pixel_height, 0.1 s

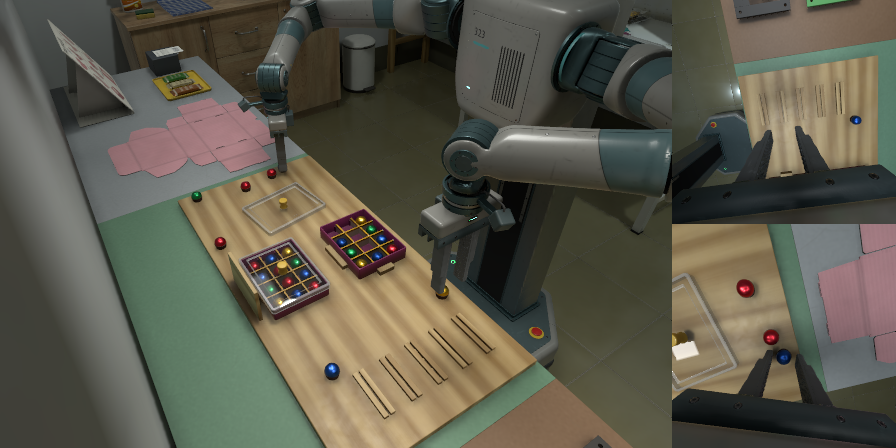R -181 750 1182, 0 100 0, -14 0 99, 42. L 180 609 571, 0 100 0, -85 0 -53, 41. Base. Camera 791, -2 64 77, 100 3 0

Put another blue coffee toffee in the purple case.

R281162041500500500480 L449277183 B500500500
